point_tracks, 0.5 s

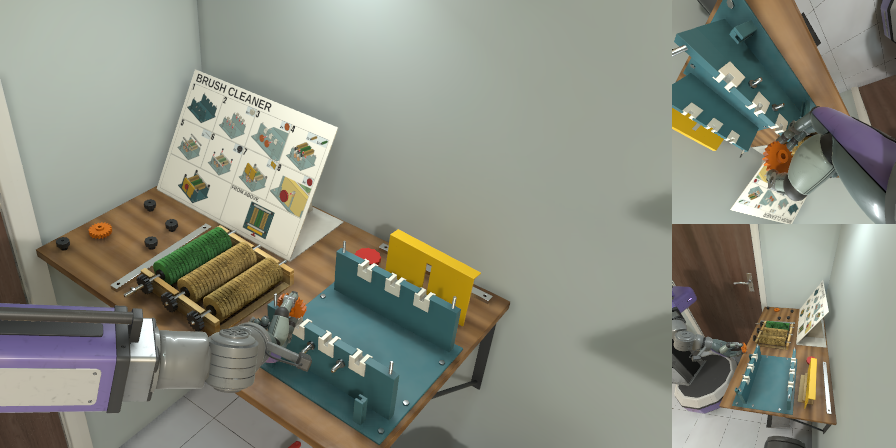R -74 140 1142, 34 -61 71, -17 70 69, 36, tips 15 19 121, 24 70 123, 6 71 123, -8 28 64, -17 31 56. Base. Camera 955, 5 -81 -59
0: (258.0, 365.2, 1.057)
1: (291.3, 298.2, 1.123)
2: (287.0, 319.6, 1.162)
3: (0.015, 0.019, 0.121)
4: (0.024, 0.070, 0.123)
5: (0.006, 0.071, 0.123)
6: (-0.008, 0.028, 0.064)
7: (-0.017, 0.031, 0.056)
base: (0.000, 0.000, 0.000)

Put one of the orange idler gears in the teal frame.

0: (239.1, 403.4, 1.088)
1: (295.0, 355.0, 1.151)
2: (282.3, 360.0, 1.182)
3: (0.017, 0.034, 0.118)
4: (0.023, 0.062, 0.122)
5: (0.006, 0.062, 0.120)
6: (-0.008, 0.028, 0.063)
7: (-0.017, 0.031, 0.057)
